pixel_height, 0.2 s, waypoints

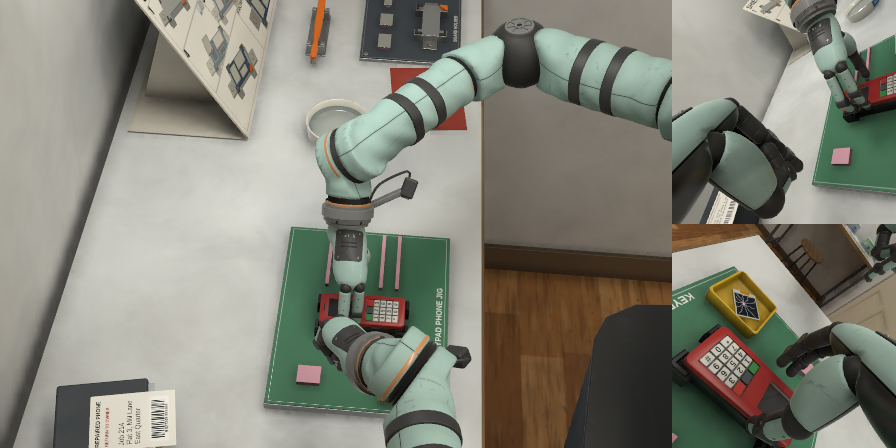R 36 1129 862, 0 100 0, -8 0 -100, 51, tips 13 7 105, 18 71 105, 4 71 105. L 17 1042 706, -13 98 16, 59 21 -78, 0, tips 18 -37 68, 15 -38 104, 5 -37 63. Base. Camera 1185, 1 75 66, 100 -1 0

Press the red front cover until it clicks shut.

R359302056500500500499t500500500i500500500m500500500 L338363143500500500500t500500500i500498500m500501500
